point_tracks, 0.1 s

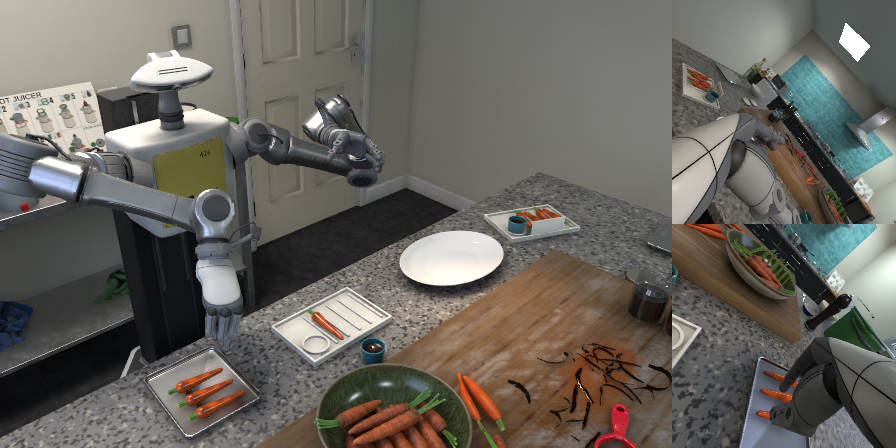R -205 209 1045, -17 89 42, 36 46 -81, 11, tips 15 31 134, 17 70 135, 7 47 80, -11 43 71. L 44 -163 1403, -8 55 -83, -100 -9 3, 104, tips 9 10 133, 25 -112 135, 6 -113 135, -11 -113 131. Base. Camera 777, 1 -87 -49
0: (228.5, 281.7, 0.994)
1: (221.2, 332.0, 1.058)
2: (224.6, 342.4, 1.033)
3: (0.015, 0.031, 0.134)
4: (0.017, 0.070, 0.135)
5: (0.007, 0.047, 0.080)
6: (-0.011, 0.043, 0.071)
10: (355.2, 136.0, 1.502)
11: (327.9, 154.7, 1.405)
12: (378.0, 158.8, 1.400)
13: (0.009, 0.010, 0.133)
14: (0.025, -0.112, 0.135)
15: (0.006, -0.113, 0.135)
16: (-0.011, -0.113, 0.131)
base: (0.000, 0.000, 0.000)

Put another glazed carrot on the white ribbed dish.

0: (205.5, 293.2, 0.982)
1: (196.6, 346.1, 1.039)
2: (203.5, 355.6, 1.017)
3: (0.016, 0.031, 0.134)
5: (0.006, 0.047, 0.080)
6: (-0.011, 0.044, 0.071)
10: (355.1, 135.9, 1.502)
11: (327.9, 154.7, 1.405)
12: (378.0, 158.7, 1.401)
